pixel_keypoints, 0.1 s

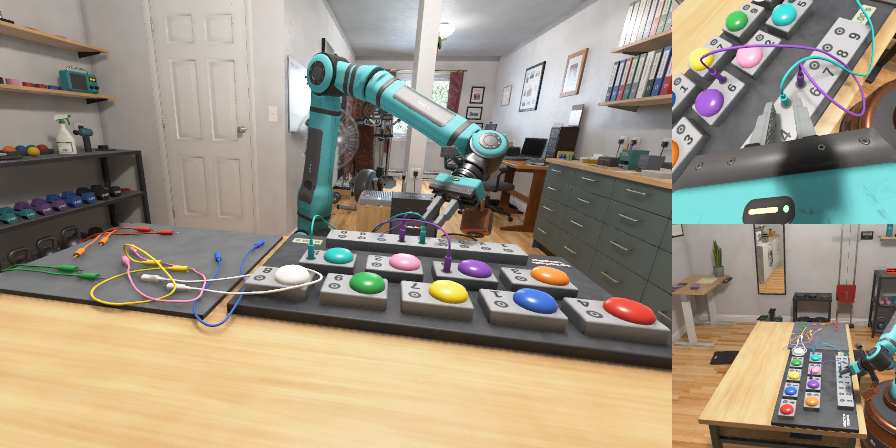R 216 -7 723, -64 73 -24, -58 -26 77, 25. Base. Camera 289, 3 -96 -29

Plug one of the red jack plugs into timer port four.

R620390476598451480582446482 B500500500
